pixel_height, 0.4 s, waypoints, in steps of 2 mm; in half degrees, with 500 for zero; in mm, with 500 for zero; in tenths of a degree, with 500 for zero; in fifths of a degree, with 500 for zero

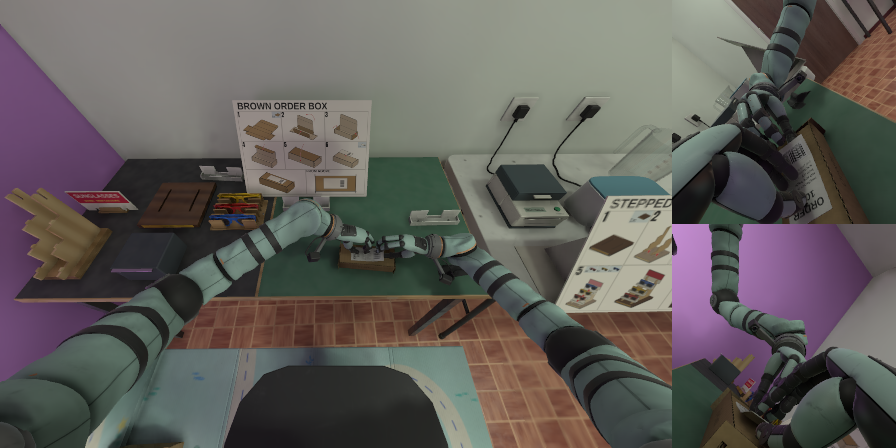R 125 551 309, -81 58 4, -58 -81 10, 21, tips 13 21 104, 18 55 105, 4 54 105. L 68 560 318, 24 97 2, -97 24 -7, 10, tips 13 -29 104, 18 -52 105, 3 -52 105. Base. Head 0 45. Camera 1339, 0 81 59, 100 0 0

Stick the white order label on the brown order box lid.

R385251394500500500506t500494501i500500500m500500500 L359251386500500500512t499511502i500500500m500500500 B500500500
